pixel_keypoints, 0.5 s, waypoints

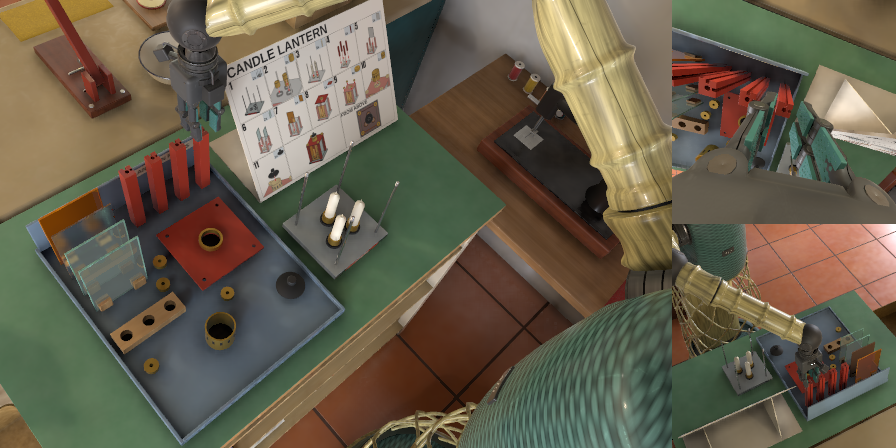R -248 -188 1066, -17 50 85, 72 -53 46, 29. Base. Camera 1056, 17 -51 -85

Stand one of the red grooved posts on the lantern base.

R365309548354384542378364544 B500500500
